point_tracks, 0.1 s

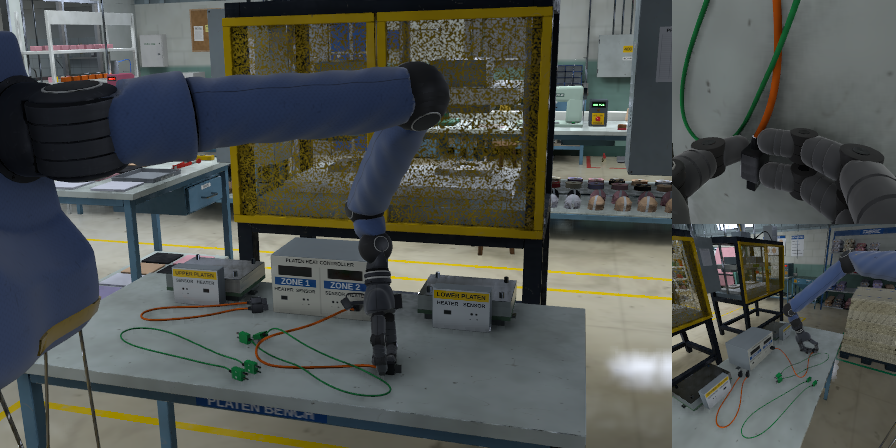R 105 308 1603, 6 98 -20, 18 19 96, 10, tips 0 -43 174, 15 -12 159, -15 -10 159. Base. Camera 700, -3 -97 -24
0: (379.1, 309.6, 1.628)
1: (382.3, 364.8, 1.589)
2: (384.0, 364.9, 1.618)
3: (0.000, -0.043, 0.174)
4: (0.015, -0.012, 0.159)
5: (-0.015, -0.010, 0.159)
base: (0.000, 0.000, 0.000)

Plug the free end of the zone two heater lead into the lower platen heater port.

0: (379.0, 310.4, 1.627)
1: (382.5, 365.7, 1.593)
2: (383.6, 365.7, 1.612)
3: (0.000, -0.028, 0.170)
4: (0.015, -0.013, 0.156)
5: (-0.015, -0.017, 0.155)
